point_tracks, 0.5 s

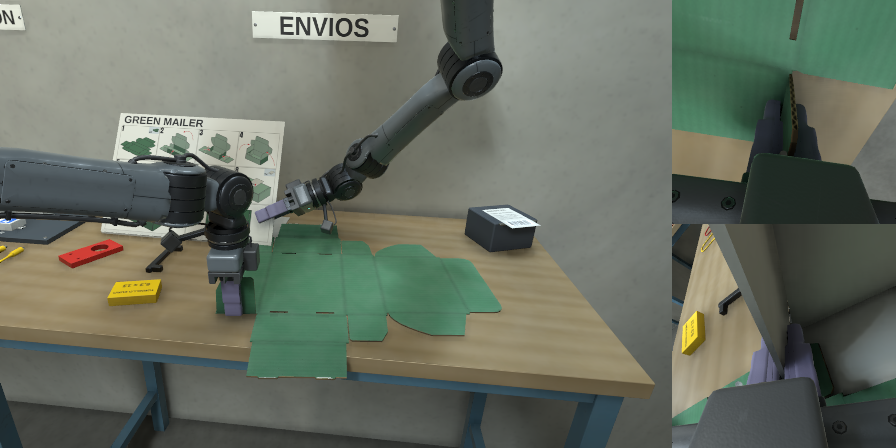R -172 -17 996, -92 39 1, 7 13 99, 8. L -174 140 733, -2 91 41, 1 41 -91, 8. Base. Camera 435, 3 -92 -38
0: (308.8, 195.6, 0.994)
1: (260.0, 214.7, 0.982)
2: (262.8, 216.4, 1.009)
10: (227.8, 242.4, 0.684)
11: (232.0, 309.4, 0.721)
12: (235.3, 299.9, 0.746)
base: (0.000, 0.000, 0.000)

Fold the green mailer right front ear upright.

0: (310.0, 192.4, 1.009)
1: (262.8, 212.2, 1.001)
2: (264.7, 213.2, 1.021)
10: (219.1, 242.8, 0.685)
11: (222.3, 309.7, 0.721)
12: (226.1, 303.1, 0.740)
